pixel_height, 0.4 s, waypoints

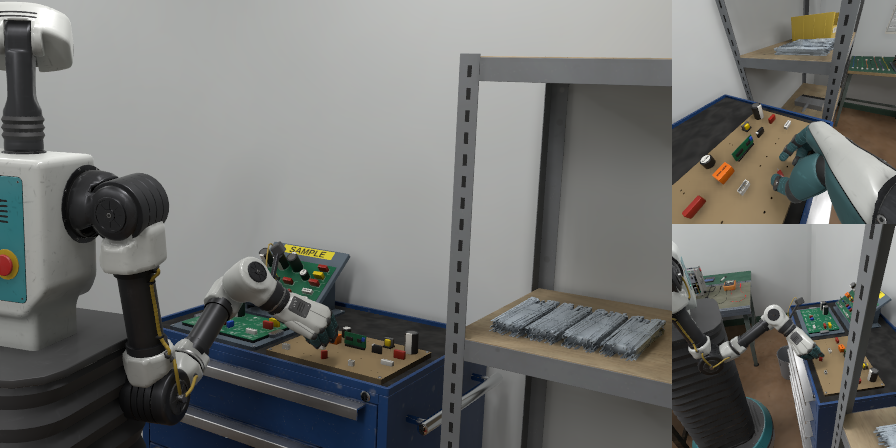R -14 540 1681, 25 76 60, 92 1 -40, 11, tips 15 28 124, 15 65 126, 7 44 74, -10 40 66, -22 39 60. Base. Camera 590, 0 18 98, 100 -3 0

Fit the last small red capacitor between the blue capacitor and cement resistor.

R320338045499558500499t500500500i500500500m500500500r500500500l501501499 B500500500
